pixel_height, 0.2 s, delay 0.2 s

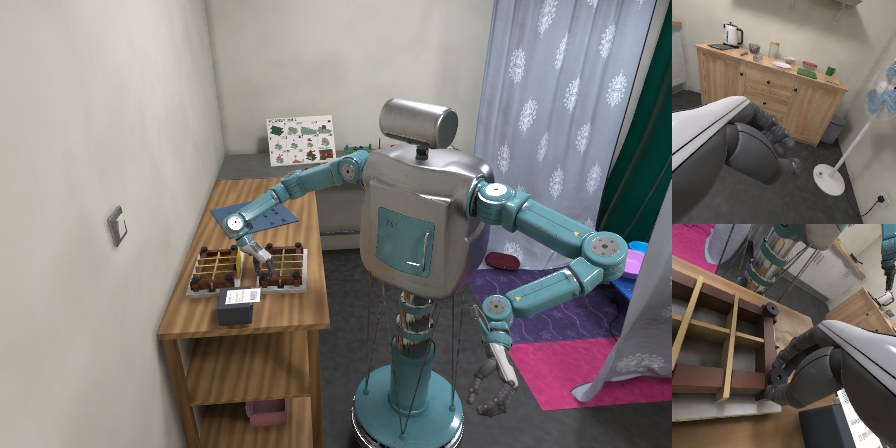R -280 956 1411, 0 100 0, 87 0 -50, 21, tips 15 29 125, 24 65 126, 7 64 125. L 292 799 682, -69 57 -45, -54 0 84, 13, tips 15 -33 124, 21 -61 125, 4 -61 125. Base. Camera 1020, -1 47 88, 100 1 0

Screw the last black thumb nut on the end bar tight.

R263274064500527500482t502523492i499490497m499491496 L476403222500500500499t500500500i500500500m500501500
